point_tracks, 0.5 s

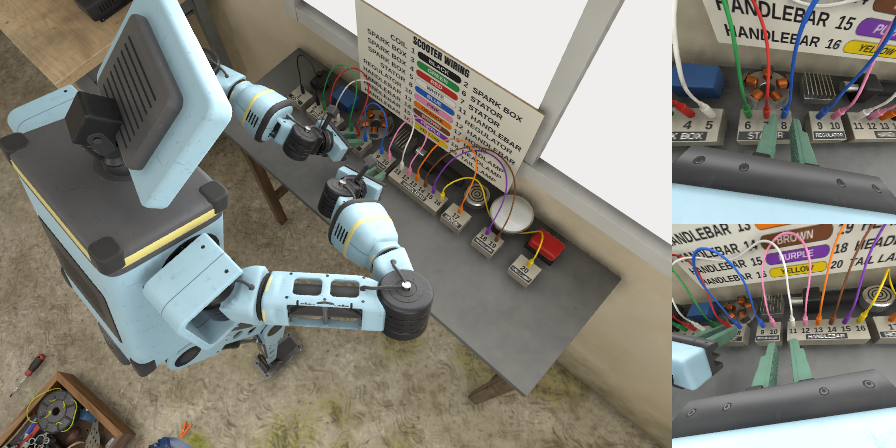R 103 -127 1221, 49 -35 80, 83 47 -30, 18. L 55 -235 1335, 69 -16 71, 56 74 -37, 18. Base. Camera 1189, -10 -41 -91
0: (353.9, 186.5, 1.125)
1: (369.5, 169.6, 1.226)
2: (382.2, 176.1, 1.215)
10: (324.3, 139.9, 1.250)
11: (358.7, 142.7, 1.328)
12: (350.9, 133.4, 1.342)
base: (0.000, 0.000, 0.000)

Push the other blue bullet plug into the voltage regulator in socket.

0: (353.5, 183.9, 1.112)
1: (359.0, 166.4, 1.226)
2: (388.3, 181.8, 1.201)
10: (286.5, 128.5, 1.195)
11: (328.0, 142.1, 1.269)
12: (310.4, 120.9, 1.303)
